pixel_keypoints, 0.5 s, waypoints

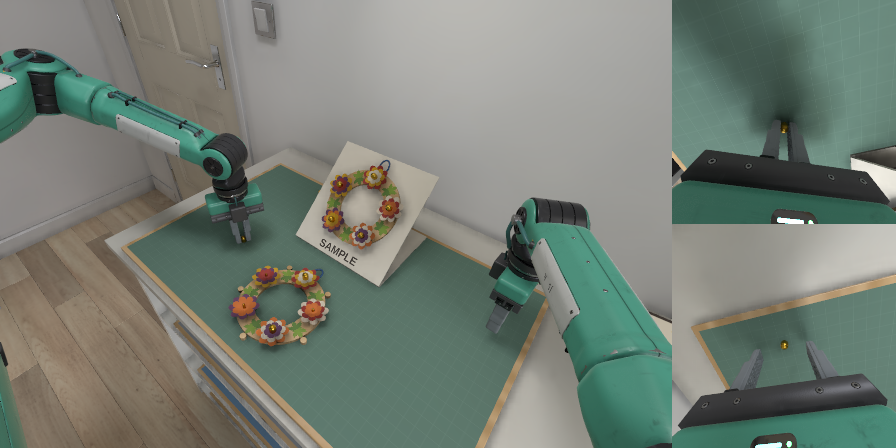R 301 159 625, -1 76 65, -69 47 -55, 64. L -217 28 804, 0 76 65, 91 -26 31, 12. Base. Camera 574, 1 -76 -65

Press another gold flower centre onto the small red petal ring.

R689563500 L402446410416513417407517421 B500500500
